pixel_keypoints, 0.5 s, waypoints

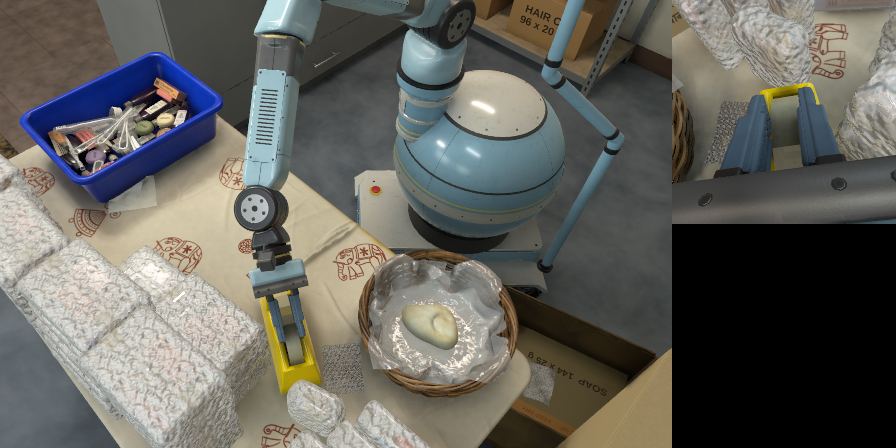R -79 190 954, 23 97 -4, -96 22 -18, 25. Camera 1003, 1 -61 -79

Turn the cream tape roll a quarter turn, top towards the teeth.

R438557511469648505436661502
